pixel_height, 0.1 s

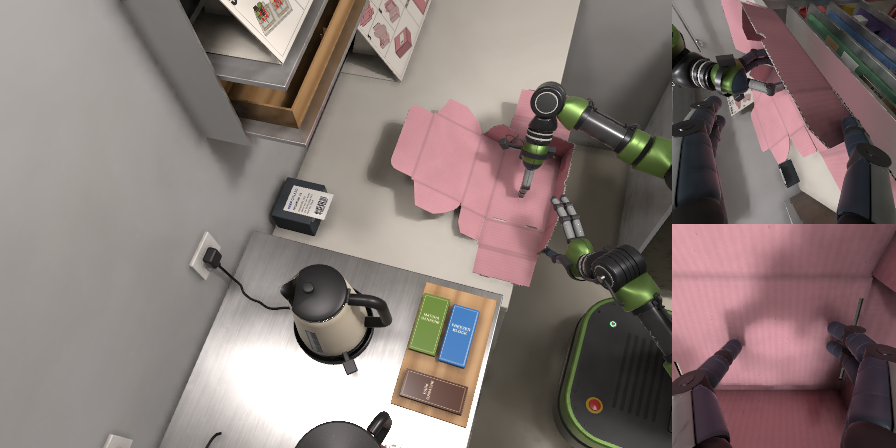R 276 1367 804, -7 100 4, 25 -2 97, 95, tips 0 -56 145, 12 55 147, -12 55 147. L 305 1297 613, -29 37 88, -14 90 -42, 126, tips 0 75 145, 12 -74 147, -12 -74 147. Base. Camera 1386, -14 88 45, 99 16 0

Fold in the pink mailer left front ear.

R524176004500500500497t500502501i500499500m500498501 L540219097499512500500i500500500m500500500 B500500500
